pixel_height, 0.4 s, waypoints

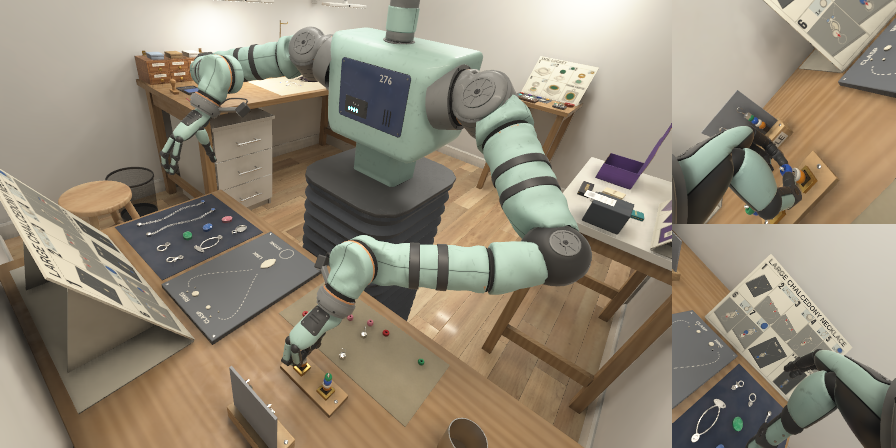R -282 363 702, 0 100 0, -69 0 -72, 81, tips 13 -10 103, 18 89 104, 3 90 105. L -2 539 354, 0 100 0, 69 0 73, 3, tips 14 -27 90, 15 -48 92, 6 -38 54. Base. Camera 582, 6 57 82, 99 -10 0

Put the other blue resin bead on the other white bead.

R192163219t500500500 L302360035500501500497t500496499i501503498m500500500 B500499500
